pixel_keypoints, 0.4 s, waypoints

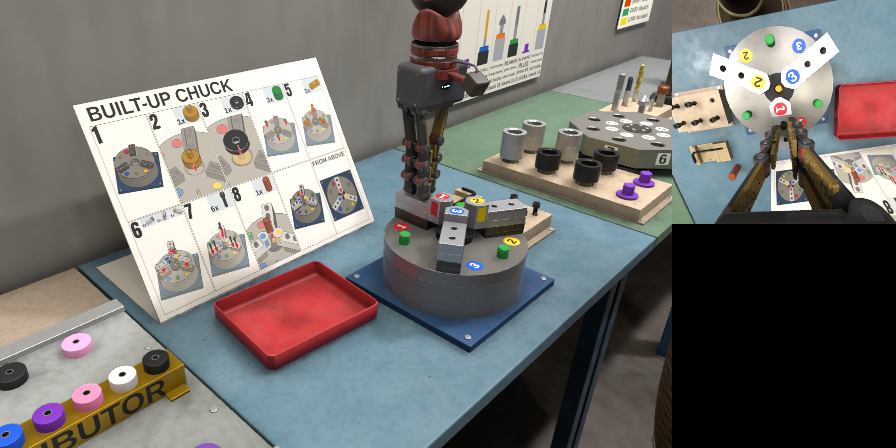R 131 -63 876, -1 88 47, -79 28 -54, 13. Camera 507, 1 -88 -47

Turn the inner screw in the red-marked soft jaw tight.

R593320502594434497579438506
